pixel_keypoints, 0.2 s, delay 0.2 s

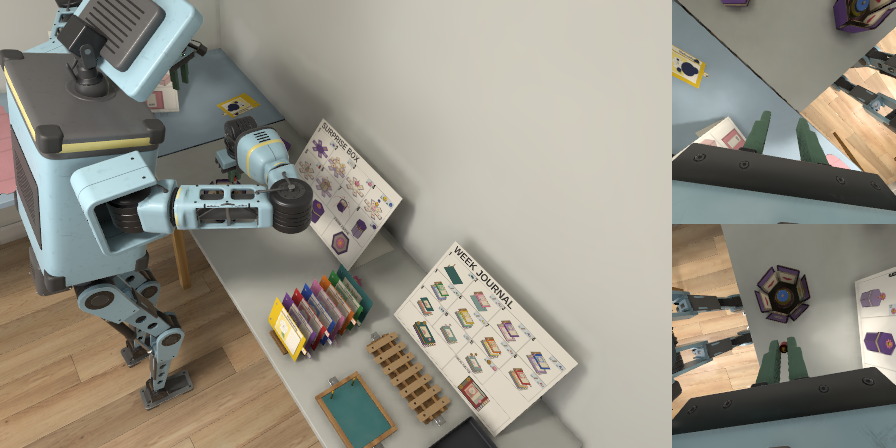R -298 -140 1463, -26 48 84, 81 -36 46, 11. L -500 -455 1602, -12 66 74, -42 64 -64, 37. Base. Camera 1267, 13 -66 -74

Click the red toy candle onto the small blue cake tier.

R394384552388421550394417547 L340237500 B500500500
